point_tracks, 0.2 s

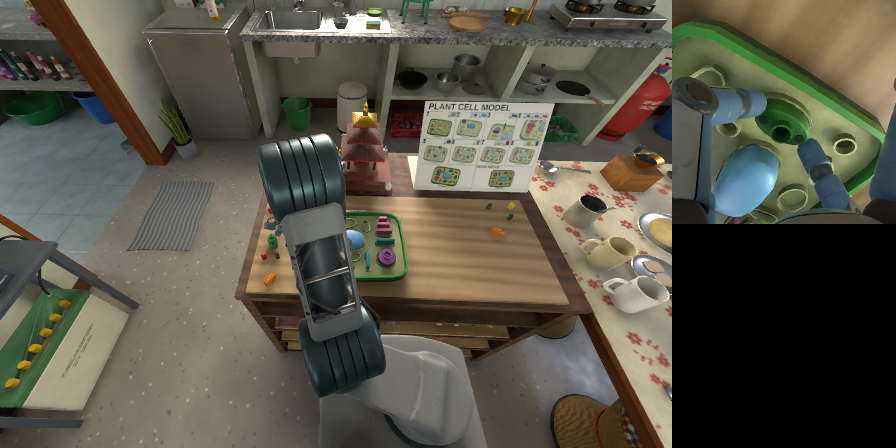R -71 44 821, 12 62 78, 24 -78 58, 44, tips 0 -33 157, 111 0 148, 0 30 157, -111 0 148. Base. Camera 742, 0 -60 -80
0: (303.0, 211.5, 0.728)
1: (308.4, 246.2, 0.803)
2: (314.5, 229.0, 0.840)
3: (0.000, -0.033, 0.157)
4: (0.111, 0.000, 0.148)
5: (0.000, 0.030, 0.157)
6: (-0.111, 0.000, 0.148)
base: (0.000, 0.000, 0.000)

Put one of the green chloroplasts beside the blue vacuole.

0: (303.1, 212.5, 0.731)
1: (309.2, 244.9, 0.810)
2: (313.9, 231.7, 0.839)
3: (0.000, -0.029, 0.156)
4: (0.112, 0.000, 0.147)
5: (0.000, 0.026, 0.156)
